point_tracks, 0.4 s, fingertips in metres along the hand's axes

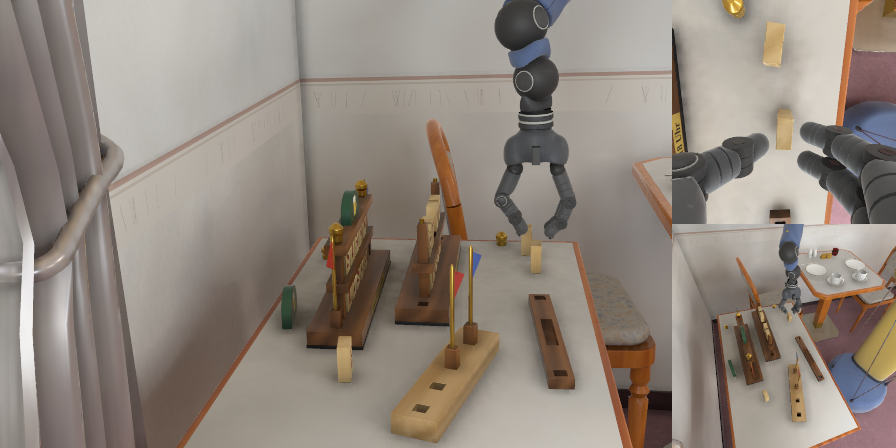R 363 1 1481, 7 95 29, 97 0 -23, 27, tips 0 -26 176, 15 24 178, -15 24 178. Base. Camera 541, -5 -95 -29
0: (534.9, 158.8, 1.446)
1: (521.6, 223.4, 1.487)
2: (548.6, 223.3, 1.476)
3 thumb: (0.000, -0.026, 0.176)
4 index: (0.015, 0.024, 0.178)
5 middle: (-0.015, 0.024, 0.178)
base: (0.000, 0.000, 0.000)

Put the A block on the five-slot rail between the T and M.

0: (534.9, 174.0, 1.454)
1: (521.3, 237.7, 1.495)
2: (548.0, 237.8, 1.484)
3 thumb: (0.000, -0.025, 0.176)
